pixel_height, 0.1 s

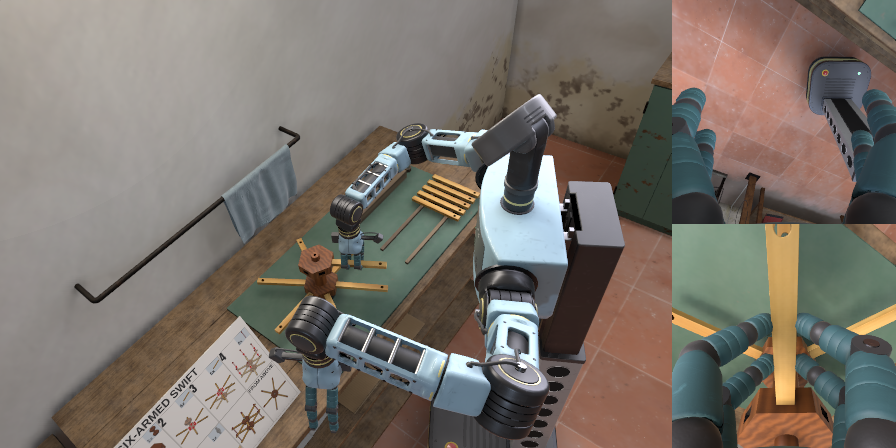R -86 1225 985, 0 100 0, -16 0 -99, 12, tips 19 -14 130, 19 14 130, -19 14 130, -19 -14 130. L -116 922 446, 0 100 0, 17 0 99, 112, tips 19 66 131, 19 -66 131, -19 -66 131, -19 66 131. Base. Camera 1404, -8 73 68, 99 11 0

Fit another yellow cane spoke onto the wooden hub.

R353261178500500500501t500498500i500502500m500502500r500498500 L329388482500500500500
